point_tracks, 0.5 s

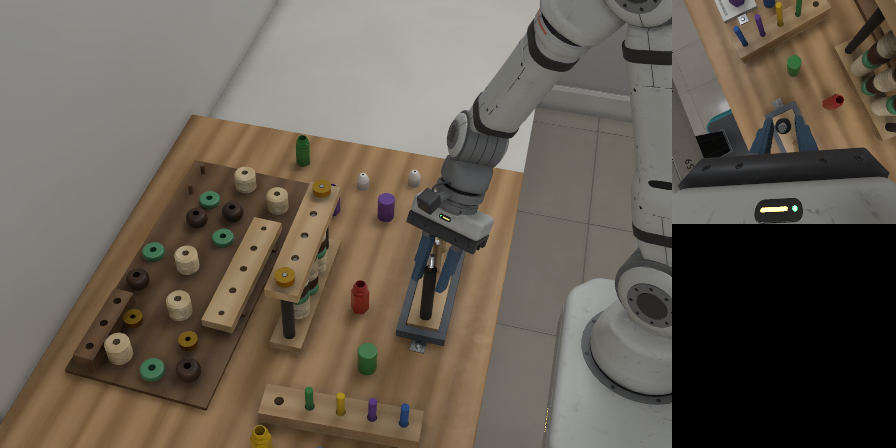R 140 79 1265, -25 88 41, -81 -42 41, 30. Base. Camera 1082, -1 -69 -72
0: (454.1, 204.7, 1.216)
1: (444.1, 284.1, 1.255)
2: (415.3, 269.1, 1.276)
base: (0.000, 0.000, 0.000)

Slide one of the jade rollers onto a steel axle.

0: (455.0, 181.0, 1.184)
1: (444.7, 263.3, 1.222)
2: (415.1, 248.3, 1.243)
